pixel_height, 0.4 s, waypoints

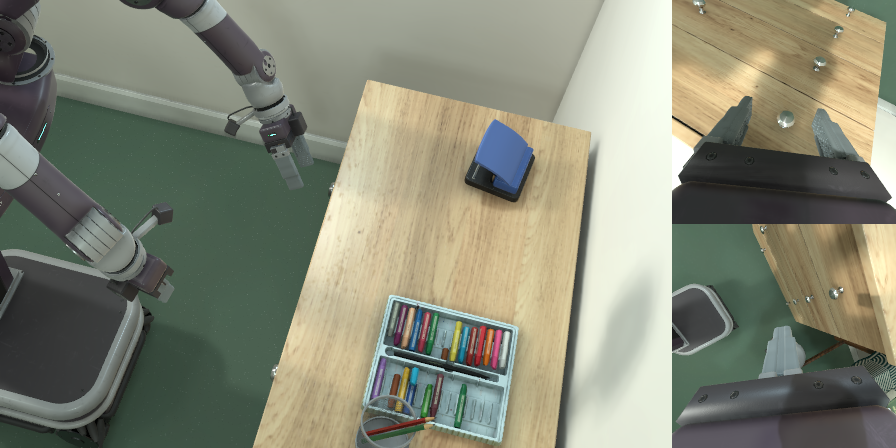R -189 1244 668, 32 94 12, 84 -23 -50, 0. L 25 1393 1021, 41 80 -44, 22 38 90, 80. Camera 1490, 6 84 54, 100 -7 0

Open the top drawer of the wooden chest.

R183300260540578497500 L323188066494498495500
